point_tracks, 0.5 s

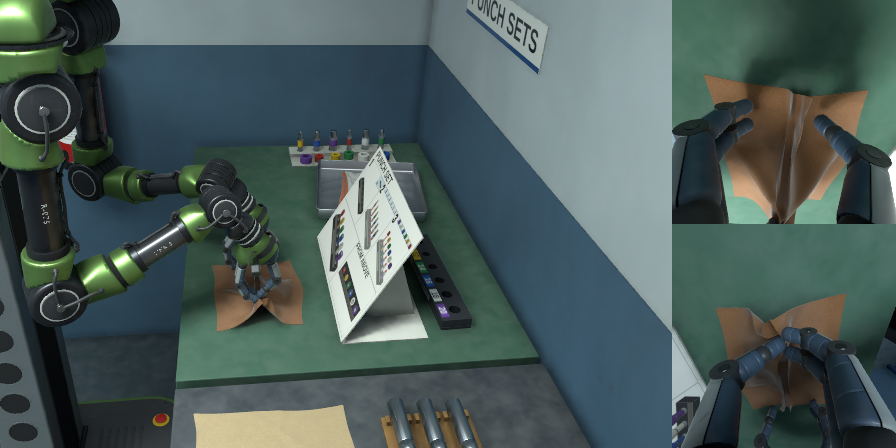R -172 153 1481, -5 85 52, -98 5 -17, 0, tips 0 -7 143, 12 6 144, -12 6 144. L -206 88 1647, -4 85 52, 99 -5 16, 67, tips 0 43 145, 12 -42 147, -12 -42 146. Base. Camera 1798, 4 -85 -52
0: (255.4, 247.0, 1.419)
1: (260.8, 292.6, 1.483)
2: (251.5, 293.2, 1.480)
3: (0.000, -0.007, 0.143)
4: (0.012, 0.006, 0.144)
5: (-0.012, 0.006, 0.144)
10: (248.8, 216.8, 1.585)
11: (267.9, 258.1, 1.654)
12: (231.8, 260.3, 1.640)
13: (0.000, 0.043, 0.145)
14: (0.012, -0.042, 0.147)
15: (-0.012, -0.042, 0.146)
base: (0.000, 0.000, 0.000)

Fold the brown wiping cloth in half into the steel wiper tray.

0: (255.3, 247.1, 1.419)
1: (260.6, 292.7, 1.483)
2: (251.4, 293.3, 1.480)
3: (0.000, 0.009, 0.134)
4: (0.012, -0.007, 0.138)
5: (-0.012, -0.006, 0.139)
10: (249.1, 218.5, 1.588)
11: (268.3, 259.6, 1.657)
12: (232.1, 261.8, 1.643)
